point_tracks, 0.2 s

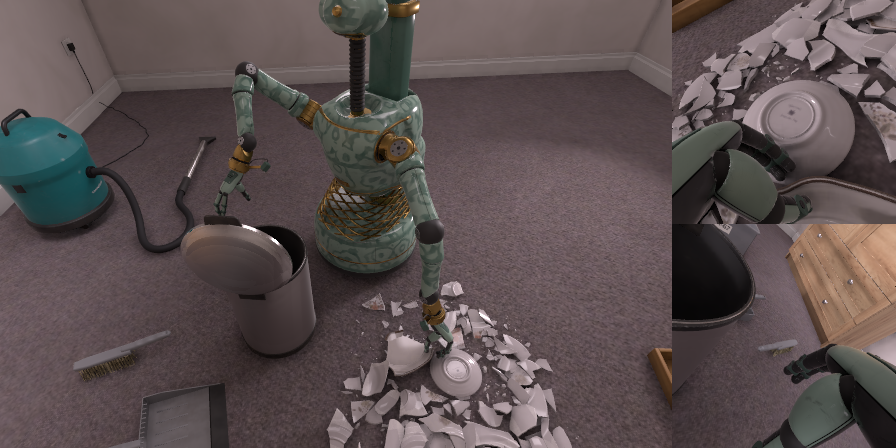R -313 -57 1152, 3 73 68, -69 51 -51, 81, tips 13 -10 103, 18 89 104, 3 90 105. L 295 389 1123, -34 84 42, -94 -35 -6, 25, tips 13 -20 104, 18 -58 105, 3 -59 105. Camera 1089, -3 -74 -68
0: (225.3, 173.1, 1.071)
1: (247.5, 197.2, 1.178)
2: (220.7, 212.8, 1.126)
3: (0.013, -0.010, 0.103)
4: (0.018, 0.089, 0.104)
5: (0.003, 0.090, 0.105)
10: (450.9, 322.2, 1.072)
11: (425.4, 348.6, 1.121)
12: (439.2, 353.5, 1.124)
13: (0.013, -0.020, 0.104)
14: (0.018, -0.058, 0.105)
15: (0.003, -0.059, 0.105)

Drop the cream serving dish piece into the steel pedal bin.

0: (225.3, 173.1, 1.071)
1: (247.5, 197.3, 1.178)
2: (220.7, 212.9, 1.126)
10: (447.9, 323.5, 1.077)
11: (422.8, 349.8, 1.126)
12: (436.5, 354.5, 1.128)
15: (0.003, -0.058, 0.105)
